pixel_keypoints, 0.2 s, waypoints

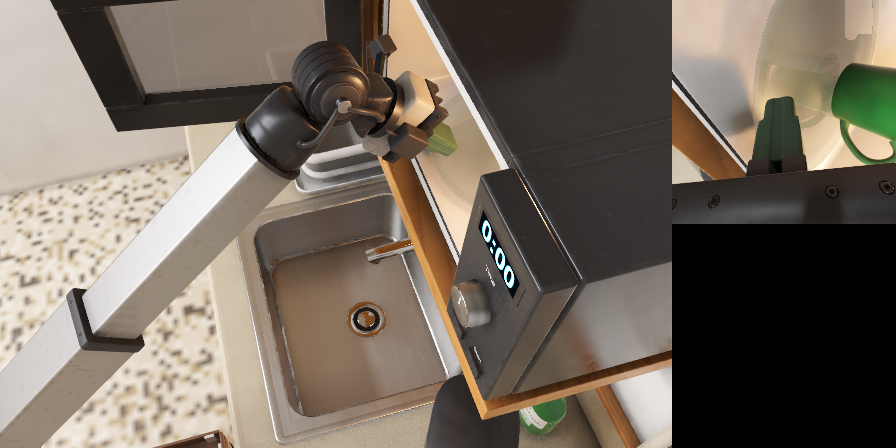R 135 -108 748, 77 24 59, 61 -53 -59, 0. Camera 2014, -4 -56 -83

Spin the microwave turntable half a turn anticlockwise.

R544356479608421475620408474
